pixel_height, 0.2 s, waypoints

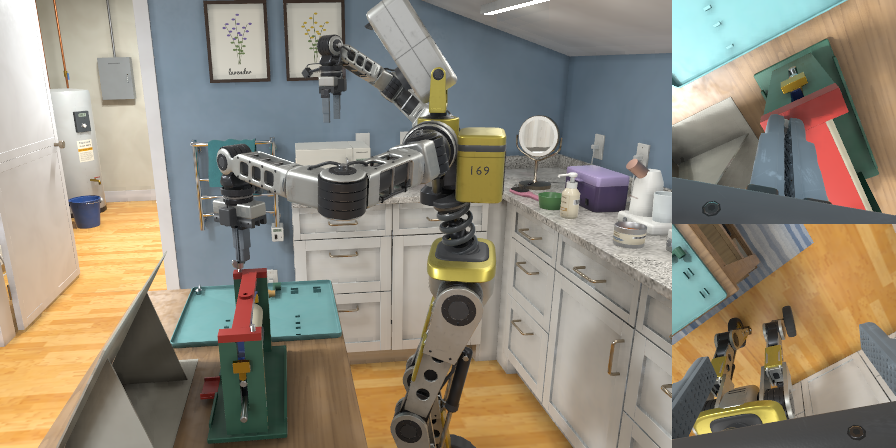R -16 154 1685, 0 100 0, 25 0 97, 110. L -212 392 1106, 0 100 0, 83 0 -56, 3. Base. Camera 635, -1 28 96, 100 2 0

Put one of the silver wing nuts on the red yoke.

R331116482 L242256239500500500497 B500500500
